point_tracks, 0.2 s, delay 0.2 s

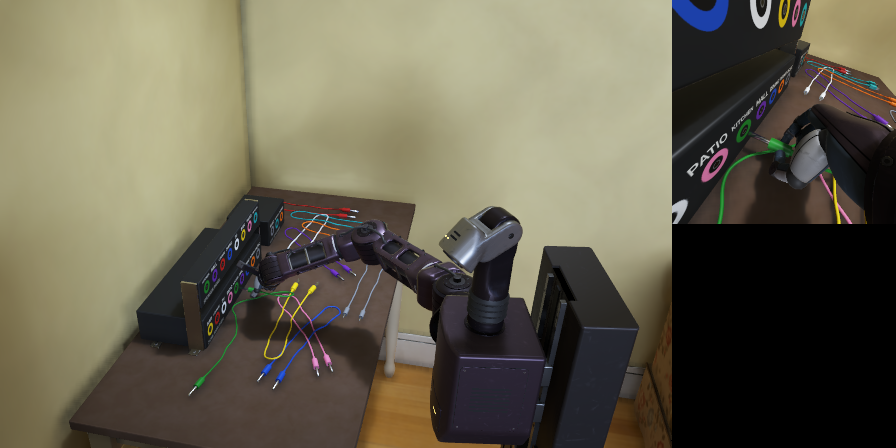R -223 189 1770, -45 73 51, 21 -47 86, 3, tips 16 26 90, 16 47 91, 5 38 53, -9 36 47, -18 35 42. Base. Camera 1054, 1 -88 -48
0: (271.4, 261.1, 1.708)
1: (252.6, 294.0, 1.760)
2: (255.3, 289.2, 1.780)
3: (0.016, 0.026, 0.090)
4: (0.016, 0.047, 0.091)
5: (0.005, 0.038, 0.053)
6: (-0.009, 0.036, 0.047)
7: (-0.018, 0.035, 0.042)
base: (0.000, 0.000, 0.000)

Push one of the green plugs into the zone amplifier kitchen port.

0: (271.3, 261.2, 1.709)
1: (252.7, 293.7, 1.762)
2: (255.1, 289.6, 1.779)
3: (0.017, 0.039, 0.084)
4: (0.018, 0.035, 0.084)
5: (0.005, 0.037, 0.053)
6: (-0.008, 0.036, 0.047)
